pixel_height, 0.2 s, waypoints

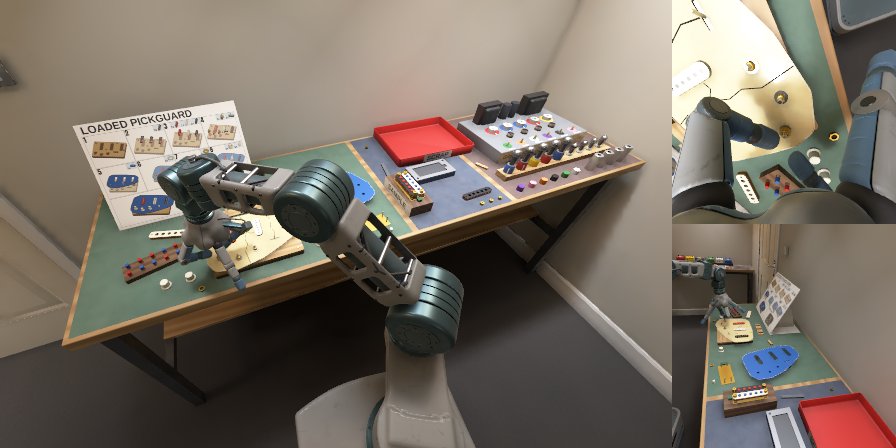R -307 604 463, -8 99 8, -76 -1 -65, 21, tips 0 -20 127, 124 0 138, 0 20 127, -124 0 138. Base. Head -13 47. Camera 648, 0 73 69, 100 0 0

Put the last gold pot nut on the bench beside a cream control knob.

R219257026501476499499t500500500i501500500m500500500r500500500
